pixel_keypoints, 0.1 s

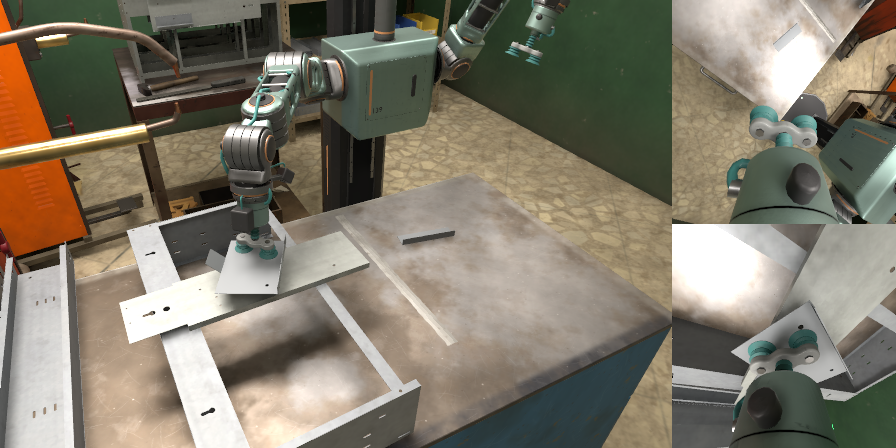R -140 52 856, -1 92 40, 94 14 -31, 0. L 405 -359 1062, -33 84 42, -76 -51 40, 40. Camera 1492, 0 -81 -58

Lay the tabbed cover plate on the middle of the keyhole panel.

R414458510413552508423555508 L712168500
